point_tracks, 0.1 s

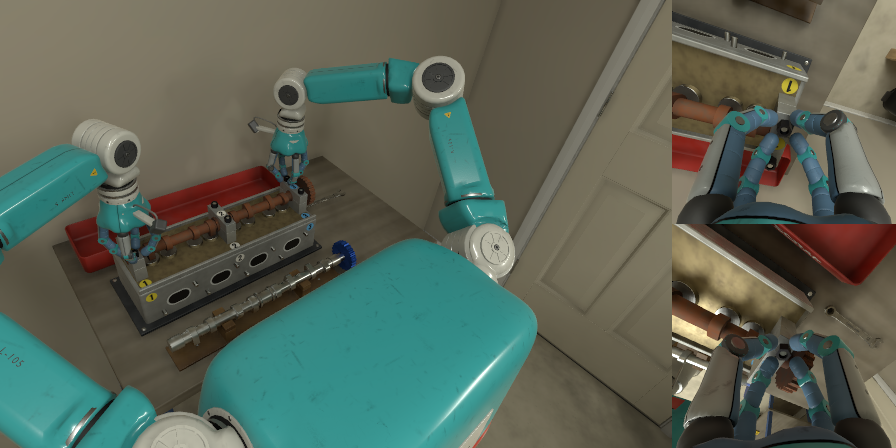R -115 -113 998, -12 76 64, 88 -22 43, 21, tips 0 -17 123, 17 0 123, 0 17 123, -17 0 123. L -364 48 759, -12 76 64, 22 65 -73, 21, tips 0 17 123, 17 0 123, 0 -17 123, -17 0 123. Base. Camera 732, 12 -76 -64
0: (289.2, 129.2, 0.922)
1: (278.3, 176.5, 0.990)
2: (294.4, 173.6, 1.007)
3: (0.000, -0.017, 0.123)
4: (0.017, 0.000, 0.123)
5: (0.000, 0.017, 0.123)
6: (-0.017, 0.000, 0.123)
10: (119.3, 196.5, 0.682)
11: (131.4, 257.8, 0.744)
12: (134.4, 241.9, 0.774)
13: (0.000, 0.017, 0.123)
14: (0.017, 0.000, 0.123)
15: (0.000, -0.017, 0.123)
16: (-0.017, 0.000, 0.123)
base: (0.000, 0.000, 0.000)

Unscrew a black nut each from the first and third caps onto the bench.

0: (288.9, 129.1, 0.921)
1: (280.0, 176.2, 0.991)
2: (292.3, 173.9, 1.004)
3: (0.000, -0.012, 0.123)
4: (0.012, 0.000, 0.123)
5: (0.000, 0.012, 0.123)
6: (-0.011, 0.000, 0.123)
10: (119.4, 196.6, 0.683)
11: (131.9, 256.2, 0.748)
12: (134.1, 243.7, 0.771)
13: (0.000, 0.012, 0.123)
14: (0.012, 0.000, 0.123)
15: (0.000, -0.013, 0.123)
16: (-0.012, 0.000, 0.123)
